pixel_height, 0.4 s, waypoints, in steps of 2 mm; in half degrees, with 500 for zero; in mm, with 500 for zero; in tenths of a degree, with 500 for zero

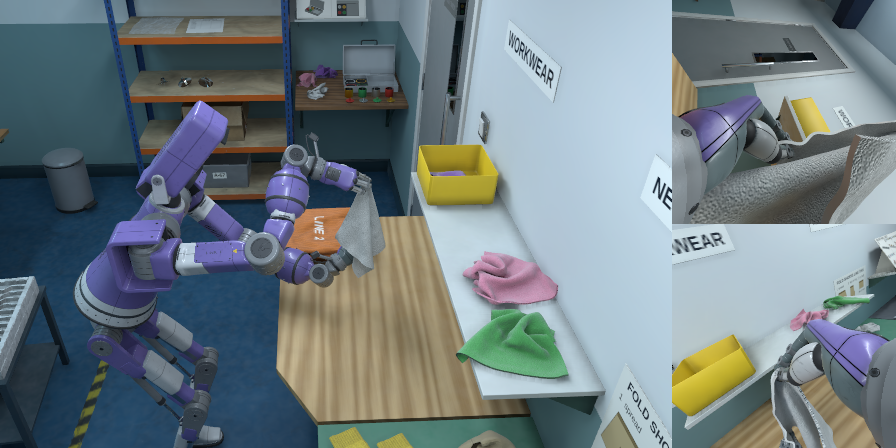R 93 859 1497, 69 55 47, 64 -15 -75, 0, tips 13 40 125, 22 50 126, 6 53 127, -13 47 122. L 128 1085 1555, 75 -60 -29, -29 10 -95, 0, tips 16 -37 125, 21 -50 125, 6 -50 125, -13 -47 122. Base. Camera 2141, 0 56 83, 100 -1 0

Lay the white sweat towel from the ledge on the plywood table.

R364183640499497499500t508543475i496475486m499484491r500501500 L371232528505501502500t505457475i497526486m499512493r500499500 B500500500
